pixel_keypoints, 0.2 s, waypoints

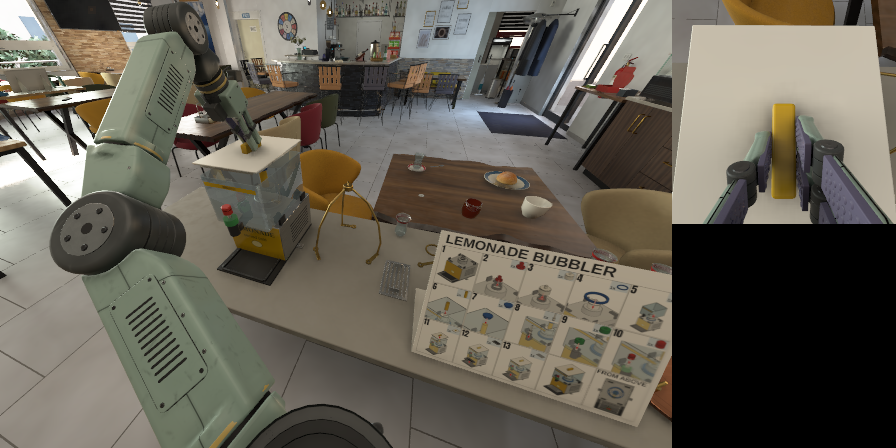R -233 -226 603, 15 42 89, 95 18 -25, 18. Base. Camera 578, 0 -78 -62

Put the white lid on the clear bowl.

R387318515410377509416378517 B500500500
